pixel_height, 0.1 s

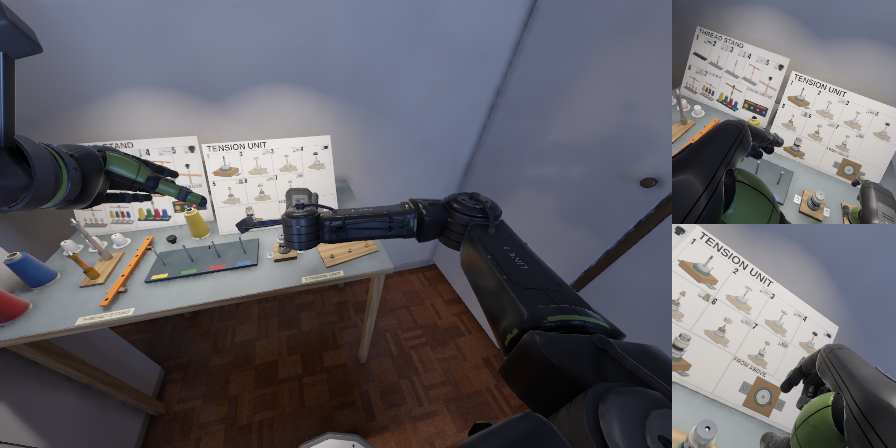R -108 365 482, -13 86 50, -8 -51 85, 28, tips 15 17 124, 15 77 126, 6 44 74, -10 40 66, -21 39 60. L -236 174 301, 52 66 54, 74 -4 -67, 96, tips 15 12 123, 21 -106 124, 4 -106 125, -13 -107 122, -28 -104 102. Camera 523, 0 63 77, 100 0 0

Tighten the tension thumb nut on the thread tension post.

R300212169514489502501t500500500i500500500m500500499r500500500l500500500 L181186349
